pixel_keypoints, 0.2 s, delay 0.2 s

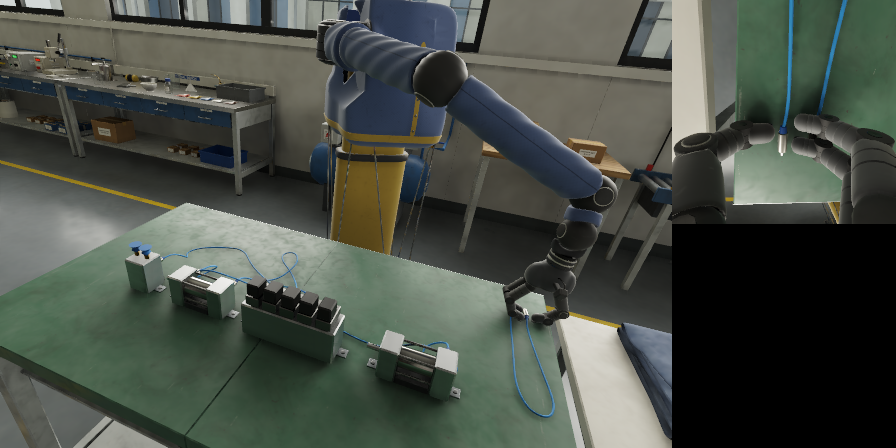R 502 248 956, -19 86 48, -94 -29 16, 21, tips 0 -22 158, 15 21 160, -15 20 159. Base. Camera 1473, 8 -89 -46

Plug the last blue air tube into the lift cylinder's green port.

R708587502692642503682636501t500506501i500493500m500494501 B500500500
